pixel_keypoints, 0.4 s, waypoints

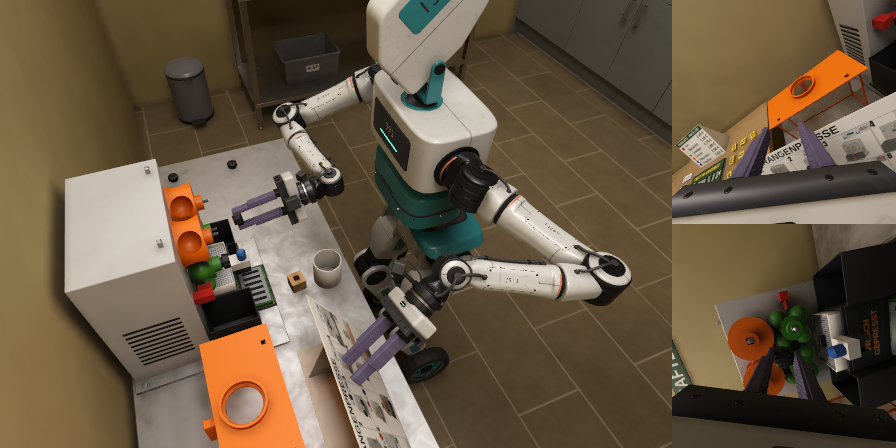R -249 -16 1195, -92 37 -11, 28 83 49, 33. L 35 273 880, -70 71 4, -24 -29 92, 52. Base. Camera 1190, 0 -66 -75

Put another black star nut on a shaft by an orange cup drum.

R447482440399497432400507419 L562646500513697497523728503 B500500500
